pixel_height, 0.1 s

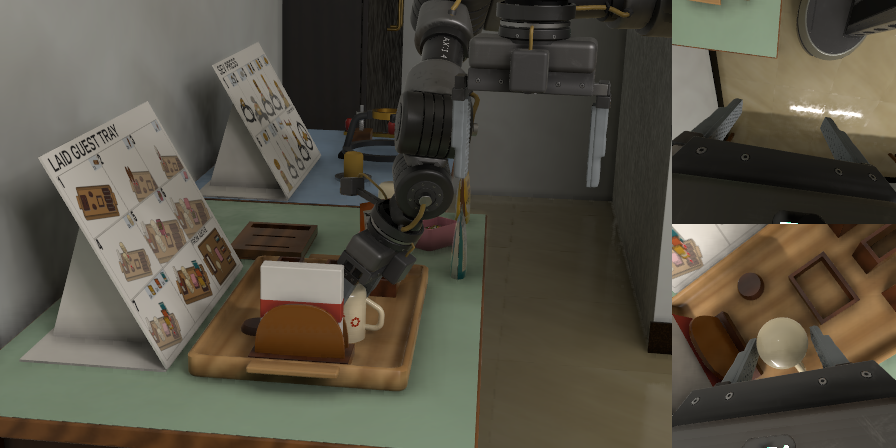R 19 489 1365, -44 86 25, 50 0 87, 70. L 180 222 1000, 0 100 0, 97 0 -25, 110. Base. Camera 546, 0 27 96, 100 -2 0

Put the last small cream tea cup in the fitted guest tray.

R355283086500500500510 L525167323 B500500500
